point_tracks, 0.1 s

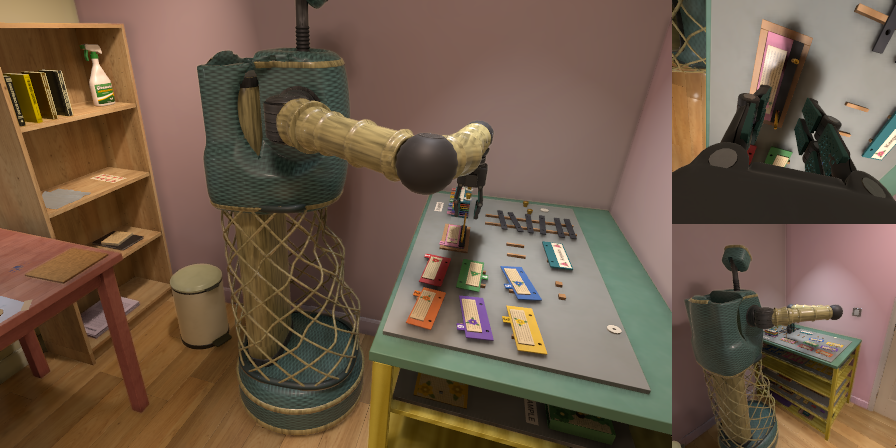R 406 -44 1285, 1 90 43, 95 13 -29, 44. Base. Camera 632, 0 -90 -43
0: (471.3, 172.0, 1.233)
1: (455.4, 207.6, 1.294)
2: (476.7, 210.2, 1.276)
base: (0.000, 0.000, 0.000)

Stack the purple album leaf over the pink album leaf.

0: (473.1, 172.2, 1.194)
1: (456.3, 209.0, 1.254)
2: (478.3, 211.7, 1.237)
